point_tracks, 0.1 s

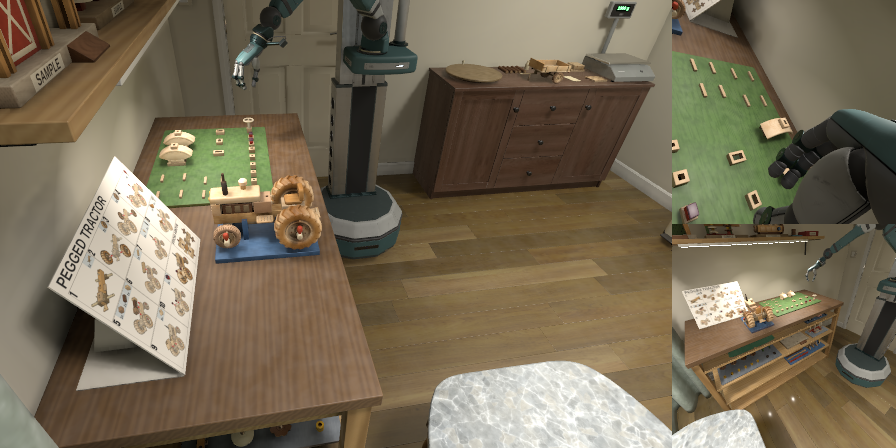R -316 -503 1480, -7 82 57, -73 35 -59, 28, tips 15 25 125, 24 68 125, 7 68 125. Base. Camera 1560, 4 -80 -59
0: (245.6, 48.1, 1.412)
1: (253.0, 82.4, 1.495)
2: (241.6, 84.4, 1.466)
3: (0.015, 0.025, 0.125)
4: (0.024, 0.068, 0.125)
5: (0.007, 0.068, 0.125)
base: (0.000, 0.000, 0.000)

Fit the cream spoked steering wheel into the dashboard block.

0: (245.7, 48.2, 1.412)
1: (253.1, 82.5, 1.495)
2: (241.6, 84.5, 1.466)
base: (-0.028, 0.000, 0.002)
